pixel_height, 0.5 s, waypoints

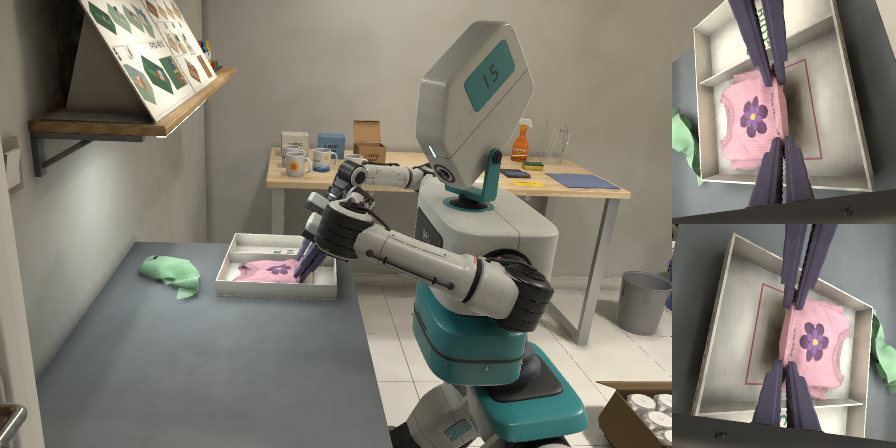R -59 585 1388, -47 83 -30, -87 -50 -2, 7. L -56 585 1288, -48 82 30, 87 50 2, 5. Base. Camera 632, 2 33 94, 100 -5 0

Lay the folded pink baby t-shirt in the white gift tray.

R303259042500500499499 L302275042500500498499 B500500500
